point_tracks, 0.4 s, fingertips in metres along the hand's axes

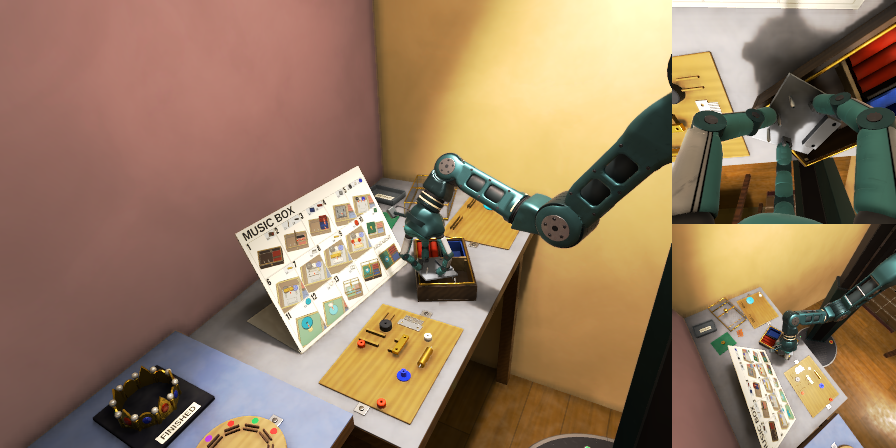R 217 98 1131, 10 87 48, 94 -24 25, 50, tips 0 -18 148, 36 21 152, -35 20 153. Base. Camera 734, -10 -87 -48
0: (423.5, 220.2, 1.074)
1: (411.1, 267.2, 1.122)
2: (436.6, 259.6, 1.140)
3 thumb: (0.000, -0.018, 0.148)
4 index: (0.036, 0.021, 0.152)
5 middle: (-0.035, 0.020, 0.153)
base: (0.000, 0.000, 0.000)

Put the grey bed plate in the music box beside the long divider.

0: (428.9, 217.5, 1.091)
1: (417.6, 260.7, 1.150)
2: (440.3, 259.4, 1.146)
4 index: (0.019, 0.011, 0.147)
5 middle: (-0.017, 0.010, 0.147)
